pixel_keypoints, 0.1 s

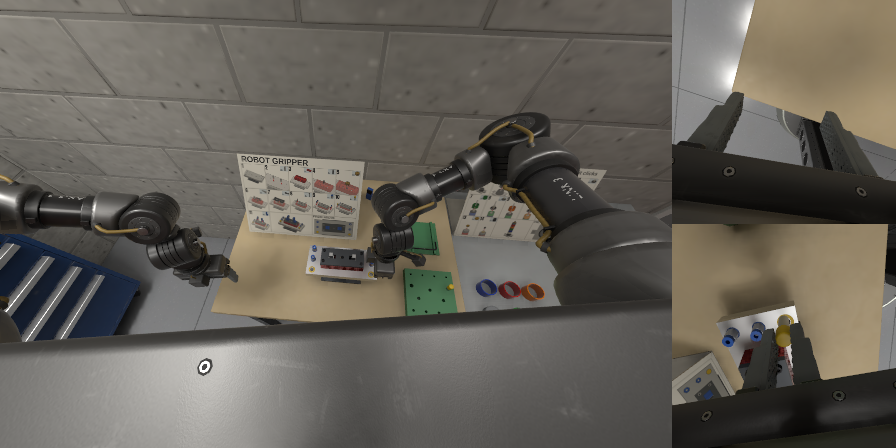R 128 134 695, 0 51 86, -9 86 -51, 14. L -334 158 655, 0 51 86, 100 -6 3, 76. Base. Camera 795, 0 -51 -86

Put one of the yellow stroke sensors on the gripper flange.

R544541509537559503537569513 L362558499 B500500500
